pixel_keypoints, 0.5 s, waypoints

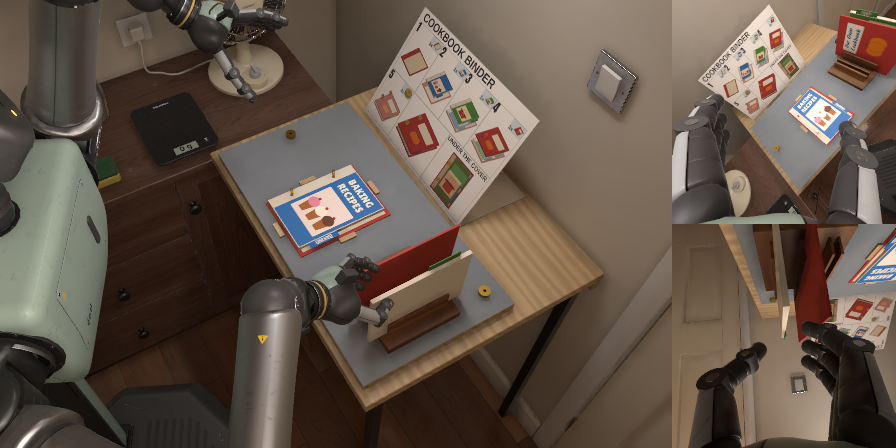R 65 111 1100, 63 -1 77, -56 -70 45, 40, tips 0 -30 145, 23 28 147, 0 28 146, -23 28 147. L -136 -305 1211, 75 36 55, -29 93 -21, 126, tips 0 76 145, 23 -74 147, 0 -74 147, -23 -74 147. Base. Camera 1195, 0 -59 -81

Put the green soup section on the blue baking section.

R502609527554616527537583523t500505500i500494500m500495500r500494500 L370200500 B500500500
